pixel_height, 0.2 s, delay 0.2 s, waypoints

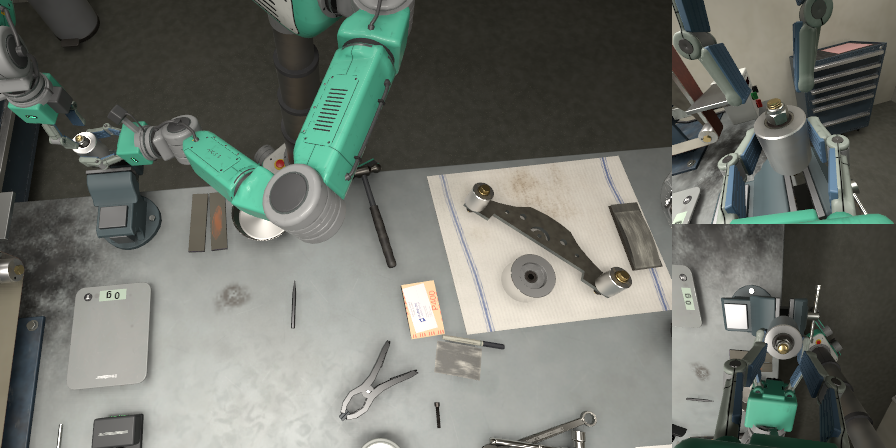R -508 737 456, -1 100 1, 7 -1 100, 40. L -506 797 456, -98 19 3, 3 -1 100, 50. Base. Camera 1010, 0 94 34, 100 0 0

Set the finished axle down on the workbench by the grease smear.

R056098323500500500500 L090146215500500500490 B500500500
